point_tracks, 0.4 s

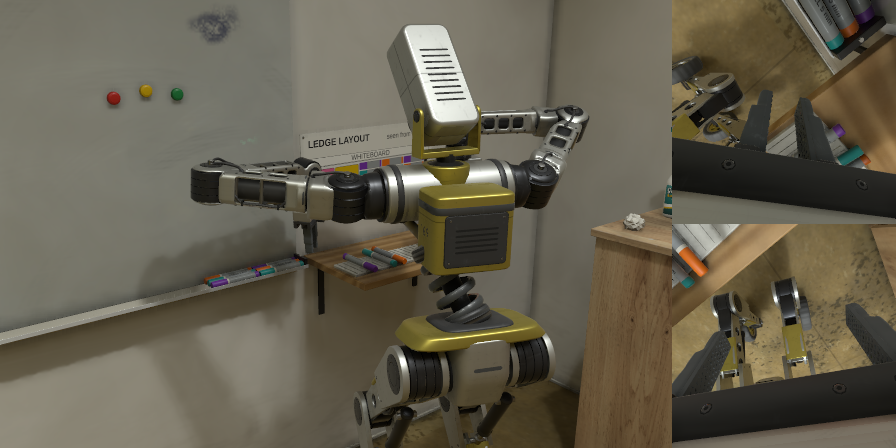R 318 -56 1708, 1 96 28, 97 -8 23, 110. L -65 57 1710, 5 91 41, 30 -41 86, 23. Base. Camera 608, -1 -96 -28
0: (457.7, 156.8, 1.674)
1: (432.7, 203.6, 1.693)
2: (478.5, 200.2, 1.723)
10: (307.4, 202.6, 1.661)
11: (313.1, 241.1, 1.729)
12: (307.7, 248.2, 1.692)
base: (0.000, 0.000, 0.000)

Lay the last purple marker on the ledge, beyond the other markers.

0: (457.8, 156.7, 1.674)
1: (432.7, 203.6, 1.693)
2: (478.6, 200.2, 1.722)
10: (331.7, 203.2, 1.690)
11: (338.8, 243.4, 1.747)
12: (329.5, 248.7, 1.714)
